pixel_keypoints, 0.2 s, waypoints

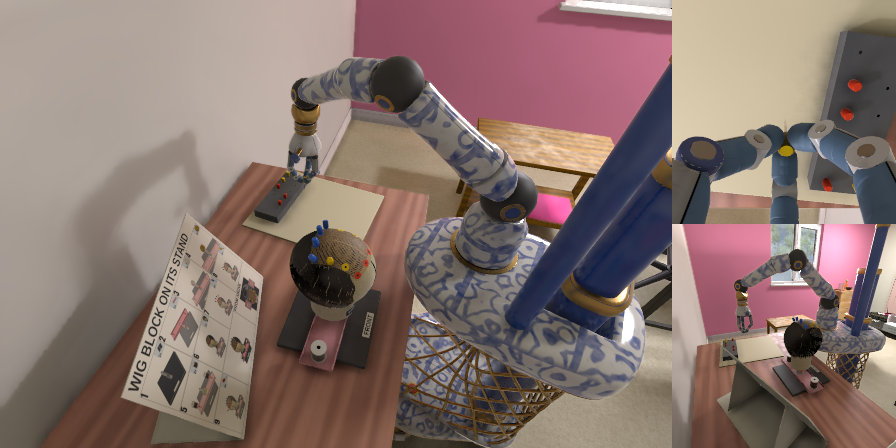R -91 -137 1081, -6 76 64, -72 -48 50, 5, tips 0 -9 146, 10 6 146, -10 6 146. Base. Camera 823, 2 -70 -71

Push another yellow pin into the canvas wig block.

R477371456480433451470427457t500520488i475485481m525485481 B500500500
